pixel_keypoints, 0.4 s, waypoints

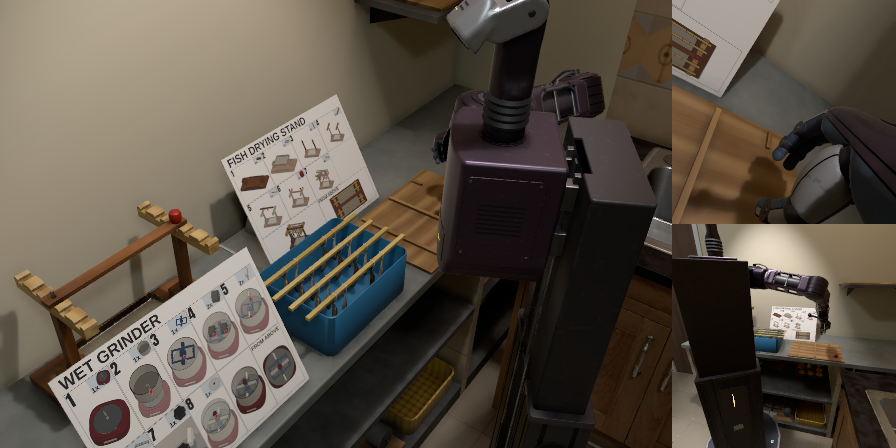R 277 -153 1748, 6 81 58, -51 -48 71, 34, tips 13 16 104, 20 63 106, 6 62 105, -8 34 55, -18 33 50. Base. Camera 1079, 1 -80 -60

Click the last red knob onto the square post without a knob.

R656373541655439544644426539t500499500i500501500m500500500r500500500l500500500 B500500500
